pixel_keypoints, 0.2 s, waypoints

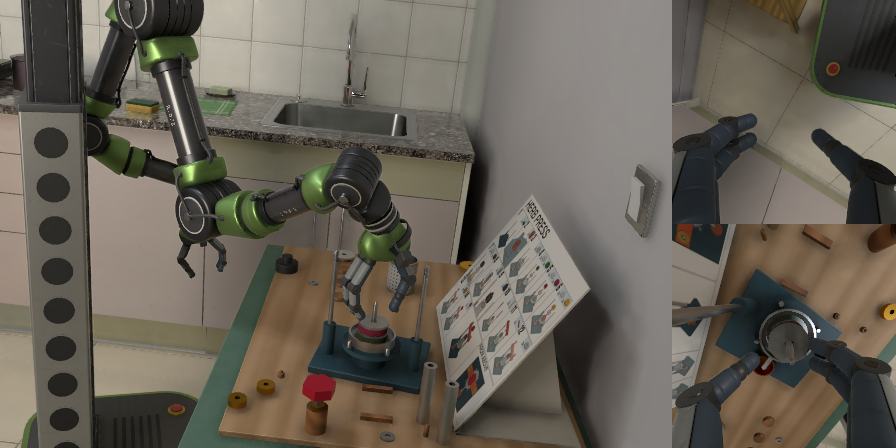R 68 137 1240, -10 94 32, -89 6 -45, 53, tips 0 -35 145, 12 35 147, -12 34 147. L -356 122 2027, 15 89 42, -94 26 -23, 59, tips 0 39 145, 12 -37 146, -12 -37 146. Base. Camera 1500, 9 -93 -35

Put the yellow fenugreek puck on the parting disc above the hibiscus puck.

R555497536565592536526598535t500500500i500501500m500500500 L360507500355572500385558501t500500500i500500500m500500500 B500500500
